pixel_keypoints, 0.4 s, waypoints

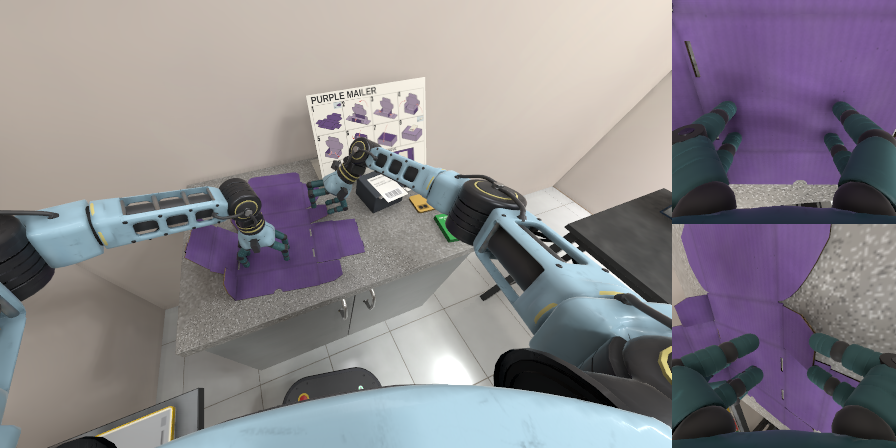R -54 -54 697, -59 57 57, 79 25 57, 42, tips 19 -29 113, 19 29 113, -19 31 114, -19 -28 113. L -193 86 626, 0 61 79, 98 -15 11, 94, tips 19 55 131, 19 -55 131, -19 -55 131, -19 53 131. Base. Camera 562, 0 -61 -79

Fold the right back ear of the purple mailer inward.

R486425454456462460471471455t500500500i500499499m500497498r500500500 L419510516449543511414552516t499492502i500513502m500513502r500488502 B500501500
